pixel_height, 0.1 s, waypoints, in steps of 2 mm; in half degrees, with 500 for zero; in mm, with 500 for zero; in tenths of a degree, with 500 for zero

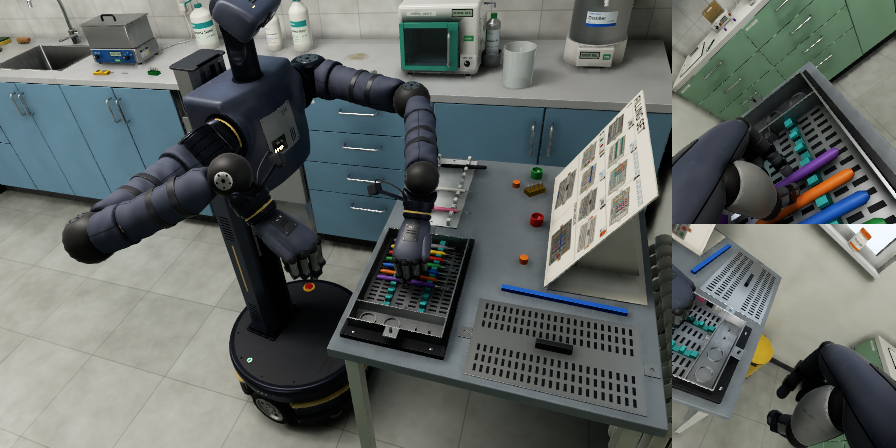R -133 624 664, 0 100 0, 86 0 -51, 6, tips 15 32 124, 15 61 125, 7 44 74, -10 40 66, -22 39 59. L 53 797 802, -1 100 -3, 35 3 94, 1, tips 15 -35 124, 16 -58 126, 7 -44 66, -10 -41 59, -22 -41 53. Base. Camera 1707, -8 61 79, 99 13 0

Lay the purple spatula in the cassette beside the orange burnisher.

R306272541500501500501t500499500i500500500m500500499r500500500l501500500 L405277455500500500507t500505500i500497499m500500500r500500500l501501502 B500500501
